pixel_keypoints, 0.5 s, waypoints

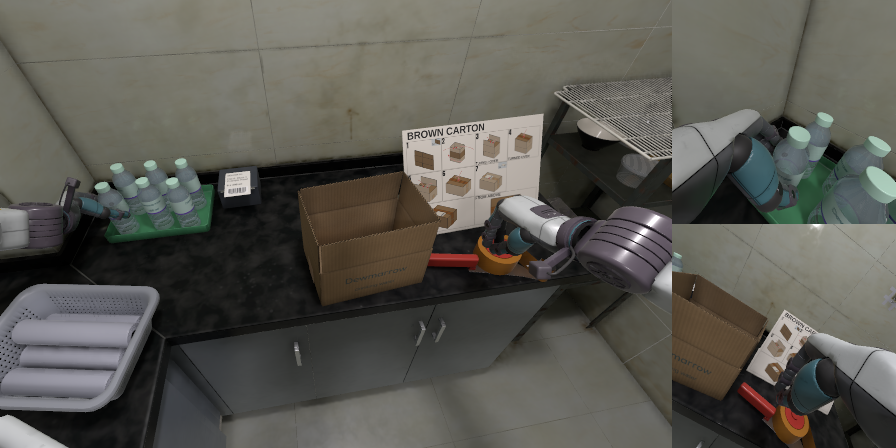R 318 40 651, -4 48 88, -16 -87 47, 0, tips 21 52 153, 31 66 155, 6 65 154. L -611 -39 893, 35 8 93, 87 35 -35, 49, tips 21 -21 153, 30 -91 155, 6 -90 155. Base. Head 20 46. Camera 702, 0 -70 -72

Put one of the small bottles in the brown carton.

R690483500t500502499i500498499m500500500 L223454472279471478268460472t501485498i500509498m500505499 B500500500
